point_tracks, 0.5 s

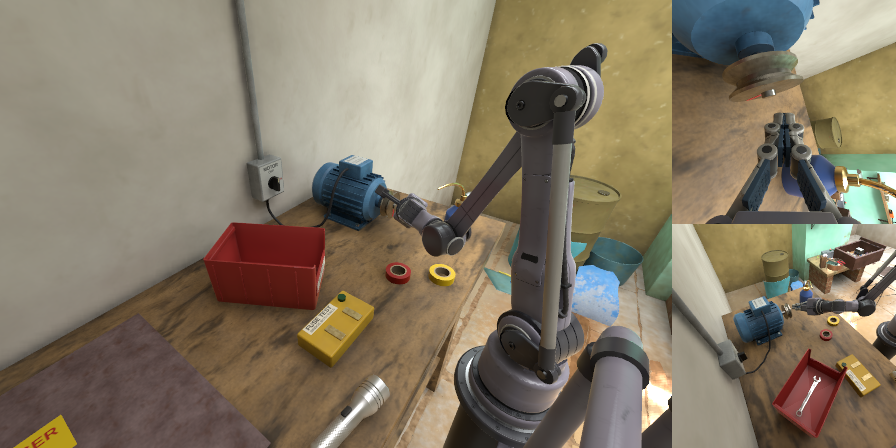R 208 -45 899, 19 -10 98, 57 -80 -19, 0. Camera 528, 0 -85 -53
0: (409.0, 209.6, 0.781)
1: (404.9, 210.1, 0.901)
2: (409.1, 204.5, 0.897)

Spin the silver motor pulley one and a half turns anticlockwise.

0: (409.4, 208.3, 0.803)
1: (405.5, 209.0, 0.922)
2: (409.7, 203.5, 0.918)
